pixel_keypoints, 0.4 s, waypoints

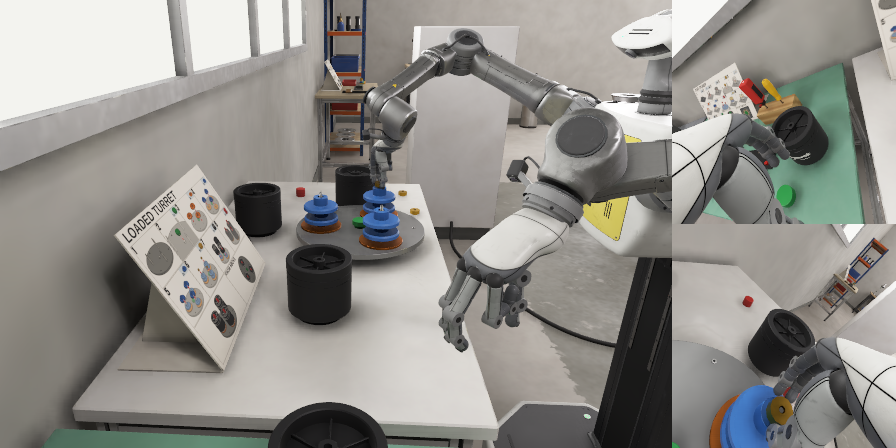R 127 -124 1408, 1 93 38, -18 -37 91, 33, tips 15 26 134, 26 74 136, 7 75 135, -11 43 71. L 179 122 584, 0 93 38, 87 -19 45, 71, tips 12 -8 134, 26 -94 135, 7 -94 136, -11 -44 71. Base. Camera 568, 0 -93 -38

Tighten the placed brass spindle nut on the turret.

R544375500544437507541432493t501512498i499489499m500492498r500500499 L658512500674632501617665498t500500500i500500500m500500500r500500499
